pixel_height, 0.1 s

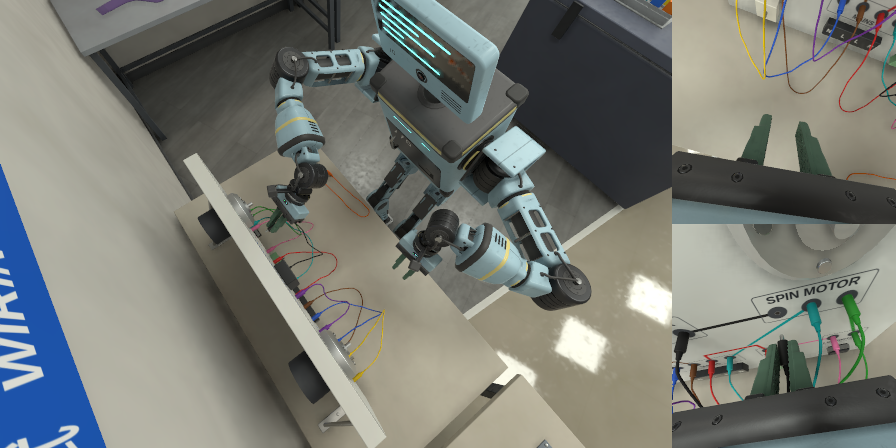R -198 856 338, -60 67 -44, -60 -1 80, 12. L 183 876 207, -32 90 -28, -66 0 75, 30. Base. Camera 1133, -1 93 37, 100 1 0

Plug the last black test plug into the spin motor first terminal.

R271226277500500500488 L403270255500500500500 B500500500
